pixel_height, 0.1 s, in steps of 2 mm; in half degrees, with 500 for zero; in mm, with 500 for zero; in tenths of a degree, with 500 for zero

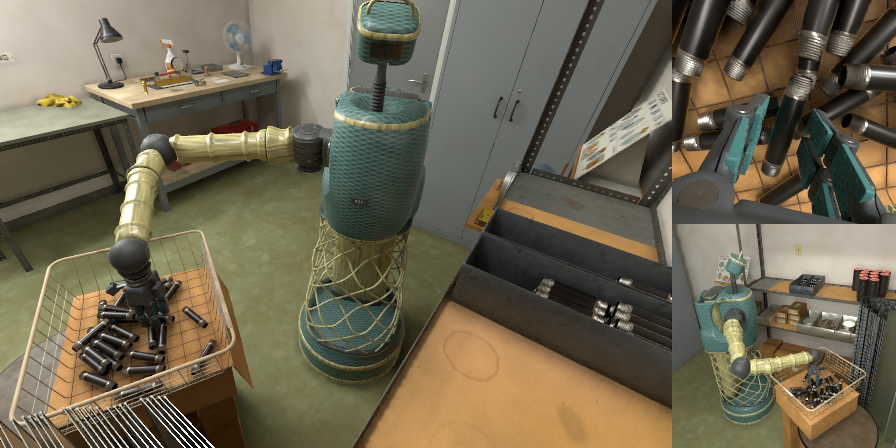R -479 798 626, 0 100 1, 5 -1 100, 40. Base. Camera 1587, 3 58 81, 100 -6 0

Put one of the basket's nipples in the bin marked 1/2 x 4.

R154314395500500500460 B500500500
